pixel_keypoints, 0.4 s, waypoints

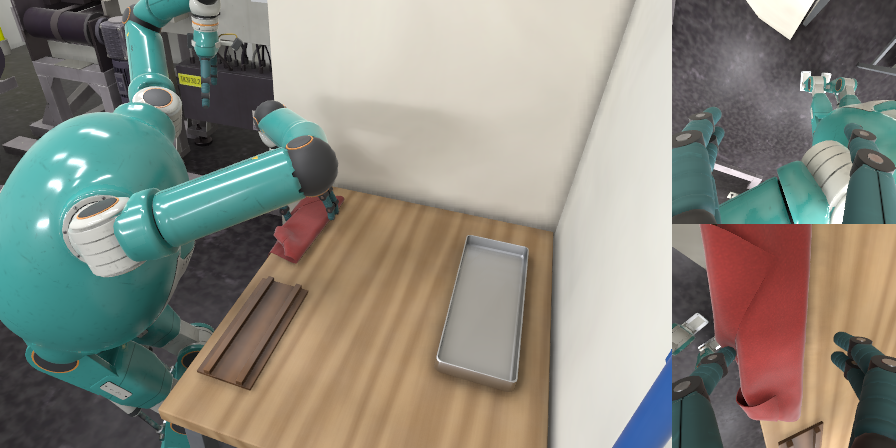R -60 -25 1146, 31 83 46, 87 -6 -48, 104, tips 0 -61 146, 12 60 147, -12 60 146. L -316 -331 1237, -11 81 58, 14 59 -80, 126, tips 0 75 145, 12 -74 147, -12 -74 147. Base. Camera 1583, 1 -80 -60

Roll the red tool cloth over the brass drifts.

R470417488455484493507489499t500500499i500500499m500501500 L370225500 B500500500
